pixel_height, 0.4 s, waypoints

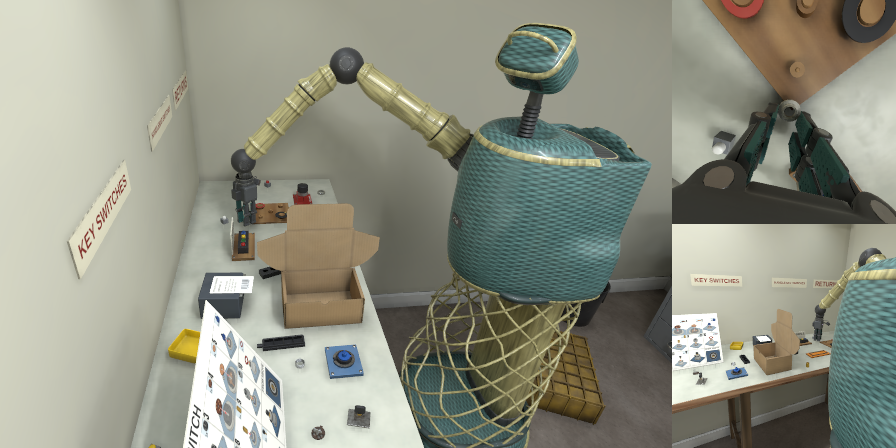R -296 817 1421, 0 100 0, 71 0 -70, 26. Base. Camera 850, 3 50 86, 100 -5 0

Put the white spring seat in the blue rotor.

R243200116501482500495 B500500500
